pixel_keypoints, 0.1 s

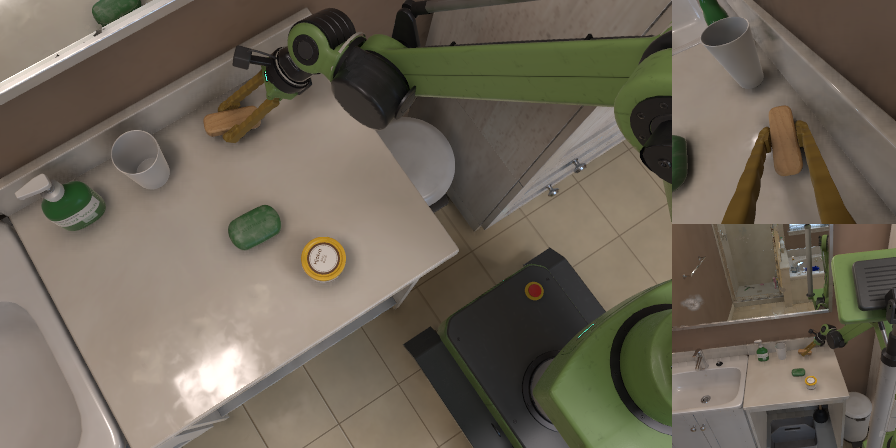R -178 -174 1080, -62 33 71, -21 -94 25, 35. Camera 1025, 0 -25 -97

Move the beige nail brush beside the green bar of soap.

R433293491395353496393336488
